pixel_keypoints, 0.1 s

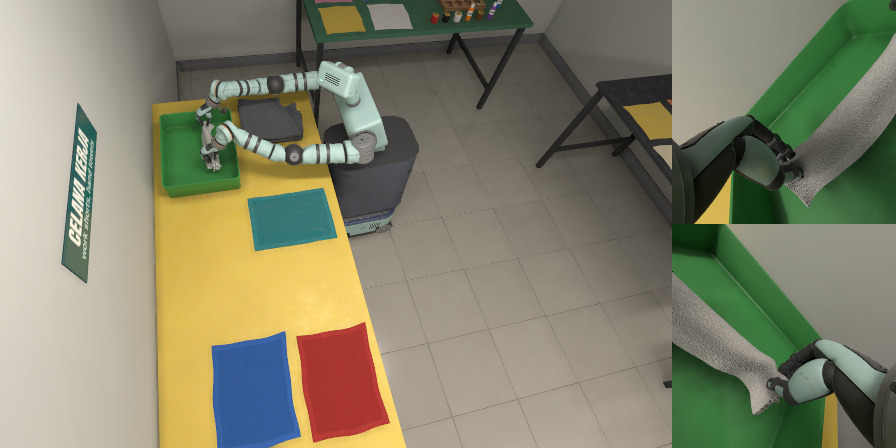R -614 -474 1872, -8 49 87, -96 18 -20, 1, tips 20 35 103, 17 51 106, 5 46 105. L -559 -286 1770, -9 49 87, 96 -17 20, 6, tips 13 -22 105, 18 -41 105, 3 -40 106. Base. Camera 1532, 9 -49 -87

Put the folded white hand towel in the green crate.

R365324507371352506369352507t499535477i498469483m500487492 L370379507376405506374406508t506453473i495529480m502516490 B500500500
